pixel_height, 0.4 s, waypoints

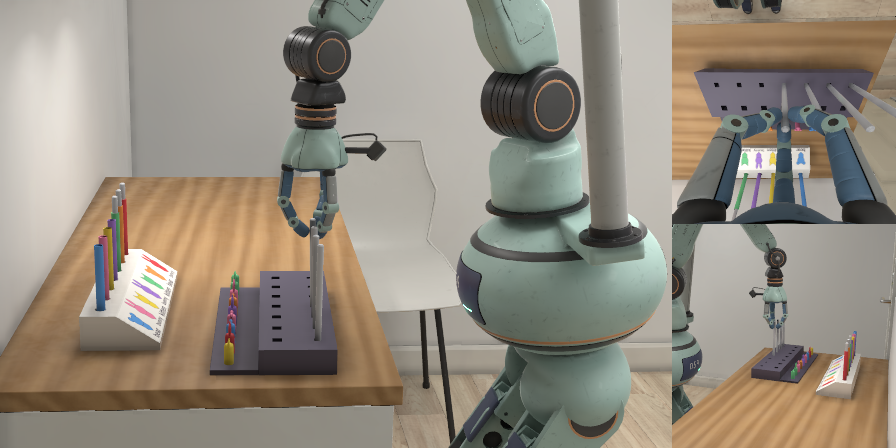R -26 400 1491, -1 100 0, -44 -1 -90, 9, tips 0 -11 147, 12 7 147, -11 6 147. Base. Camera 558, 0 26 97, 100 -2 0

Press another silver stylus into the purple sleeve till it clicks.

R312216173500500500491t500509497i490495496m510493495
